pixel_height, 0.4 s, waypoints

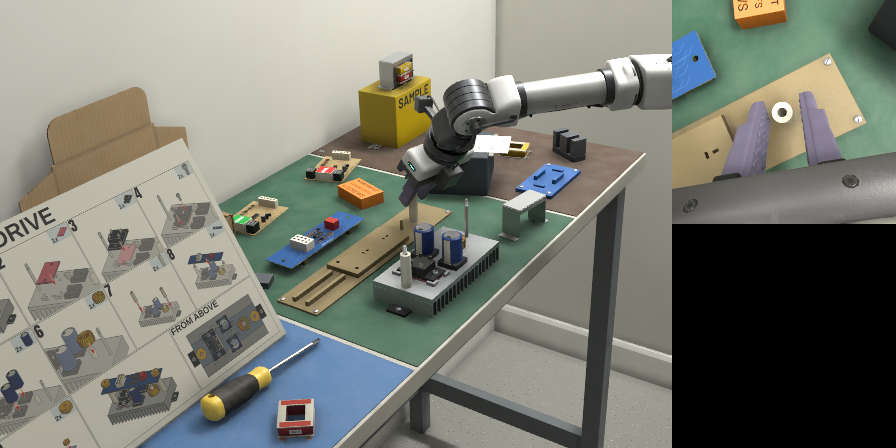R 83 644 1332, -35 82 45, 79 0 61, 25. Base. Camera 697, -3 46 89, 100 7 0

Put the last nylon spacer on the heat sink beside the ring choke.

R413196050499501500500
